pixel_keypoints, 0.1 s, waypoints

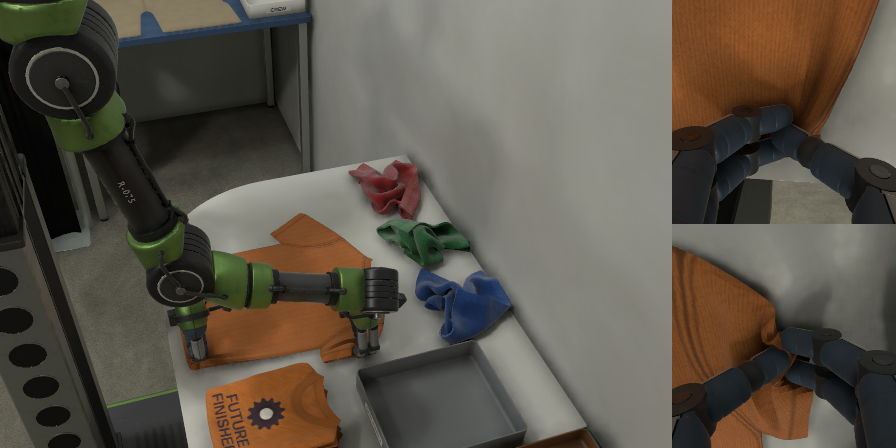R 50 242 1461, 0 76 65, 31 62 -73, 0, tips 0 -5 140, 12 6 144, -12 7 143. L -270 256 1443, 0 76 65, 31 62 -73, 0, tips 0 1 140, 12 -3 143, -12 -3 143. Base. Camera 1152, 0 -76 -65

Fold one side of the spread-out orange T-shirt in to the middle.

R525616502522673502526684502t500520488i500483491m500484491 L356630501364697501362685501t500483489i500516492m500516492 B500500500
